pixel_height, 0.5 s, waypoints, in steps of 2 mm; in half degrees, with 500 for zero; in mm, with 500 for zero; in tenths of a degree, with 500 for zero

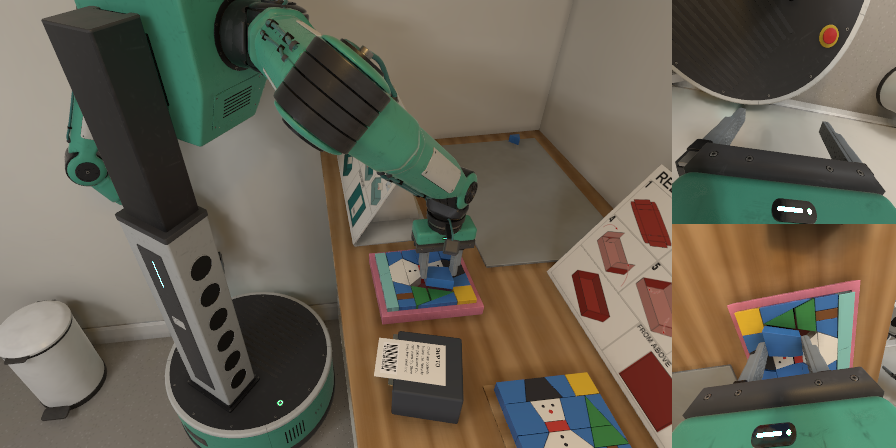R 177 660 644, 0 100 -1, -100 0 -9, 51. L -520 1126 1123, 0 100 -1, -99 0 -11, 110. Base. Camera 1593, -3 63 77, 100 5 0

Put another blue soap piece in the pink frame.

R437269465500500500494 L204272234500500500500 B500500500
